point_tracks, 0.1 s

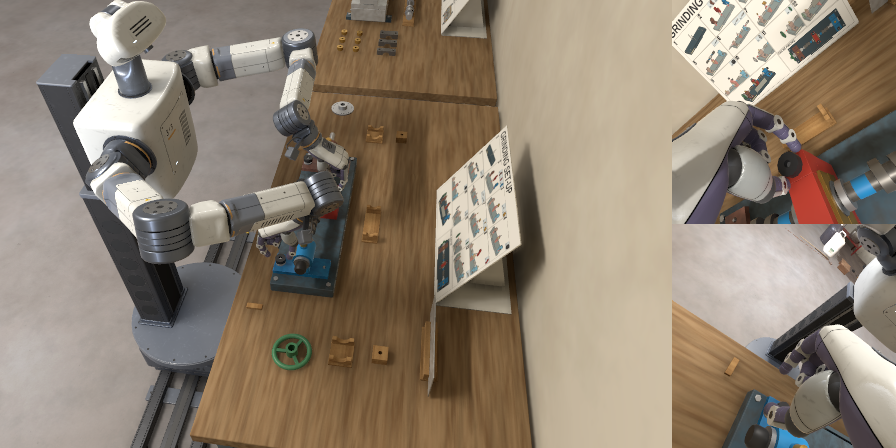R -134 69 1244, 0 68 74, -99 -11 10, 22, tips 15 21 124, 15 72 125, 6 44 74, -10 40 66, -21 39 60. L -7 -106 1445, 0 68 74, -99 -10 9, 9, tips 0 -30 124, 30 -62 126, 6 -44 69, -10 -42 62, -21 -41 56. Base. Camera 1145, 0 -68 -74
0: (273.0, 217.1, 1.156)
1: (286.1, 253.7, 1.242)
2: (268.3, 251.6, 1.246)
3: (0.015, 0.021, 0.124)
4: (0.015, 0.072, 0.125)
5: (0.006, 0.044, 0.074)
6: (-0.010, 0.040, 0.066)
7: (-0.021, 0.039, 0.060)
10: (332.1, 148.9, 1.356)
11: (327.0, 183.1, 1.446)
12: (337.5, 184.2, 1.443)
13: (0.000, -0.030, 0.124)
14: (0.030, -0.062, 0.126)
15: (0.006, -0.044, 0.069)
16: (-0.010, -0.042, 0.062)
17: (-0.021, -0.041, 0.056)
base: (0.000, 0.000, 0.000)

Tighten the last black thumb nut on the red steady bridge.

0: (272.9, 217.1, 1.156)
1: (286.0, 253.7, 1.242)
2: (268.4, 251.6, 1.246)
3: (0.014, 0.021, 0.124)
6: (-0.010, 0.040, 0.065)
7: (-0.021, 0.039, 0.059)
10: (332.0, 148.8, 1.356)
11: (325.1, 182.9, 1.446)
12: (339.2, 184.2, 1.443)
13: (0.014, -0.023, 0.124)
14: (0.016, -0.068, 0.126)
15: (0.006, -0.044, 0.068)
17: (-0.022, -0.041, 0.056)
